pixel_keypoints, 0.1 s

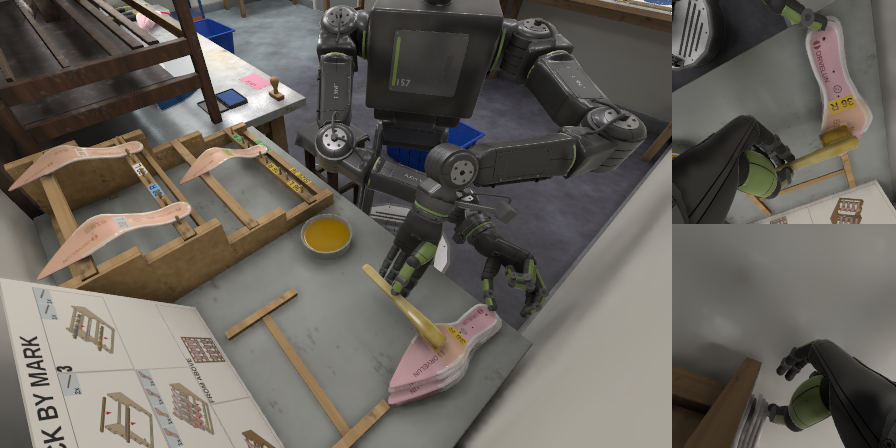R 315 150 600, -23 88 -42, 96 13 -26, 40, tips 15 19 125, 24 74 126, 6 74 125, -10 40 66, -22 39 60. L 107 114 562, -55 80 -25, -20 -41 -89, 3, tips 12 -39 123, 21 -55 127, 4 -58 126, -12 -58 121, -28 -65 110. Base. Camera 1387, -1 -67 -75

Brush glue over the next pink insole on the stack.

R670534504650618508689629505t514499500i500500499m500501500r499500500l500500500 L596516497562598502563602494t503487496i499508497m500500500r501505498l500500500 B500500500
